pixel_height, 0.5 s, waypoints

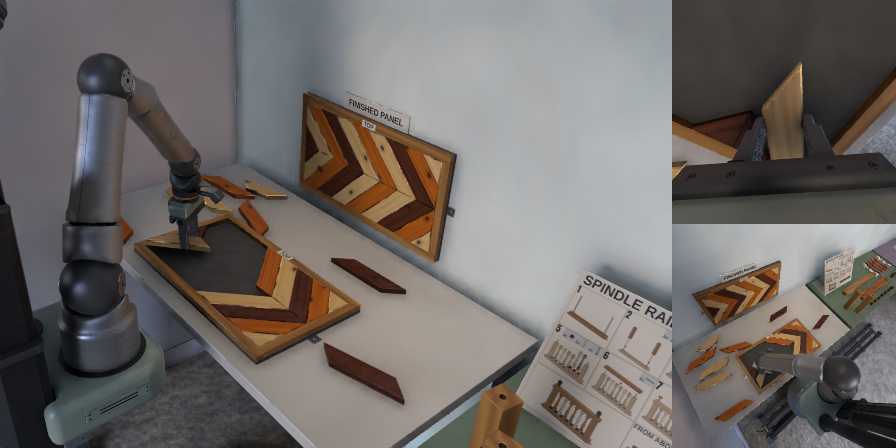R -328 847 1395, 0 100 1, -22 1 -97, 43. Base. Camera 888, 3 49 87, 100 -6 0

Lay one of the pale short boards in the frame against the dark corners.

R188243025499501501490 B500500500
